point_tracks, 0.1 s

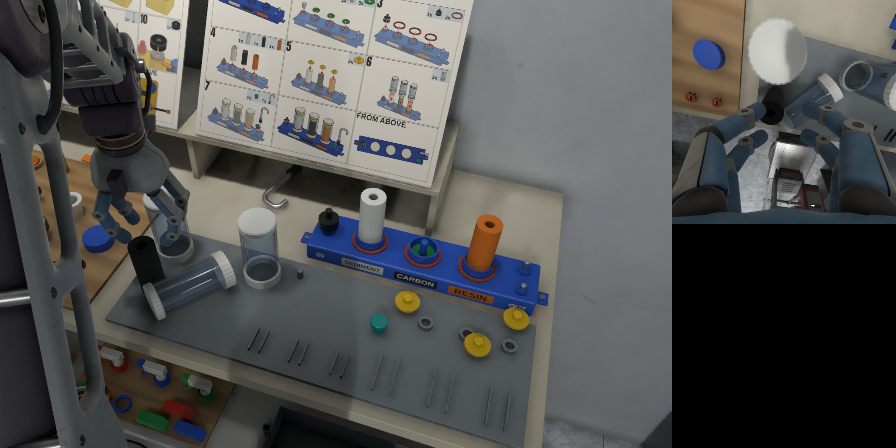R -264 3 831, -1 69 72, 100 6 -4, 40, tips 18 -28 147, 18 28 147, -18 28 146, -18 -28 147. Camera 748, 2 -70 -72
0: (127.4, 160.0, 0.745)
1: (127.1, 224.1, 0.833)
2: (168.6, 226.7, 0.830)
3: (0.018, -0.028, 0.147)
4: (0.018, 0.028, 0.147)
5: (-0.018, 0.028, 0.146)
6: (-0.018, -0.028, 0.147)

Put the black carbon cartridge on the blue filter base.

0: (116.3, 169.2, 0.755)
1: (116.7, 231.5, 0.842)
2: (157.5, 234.3, 0.840)
6: (-0.018, -0.029, 0.147)
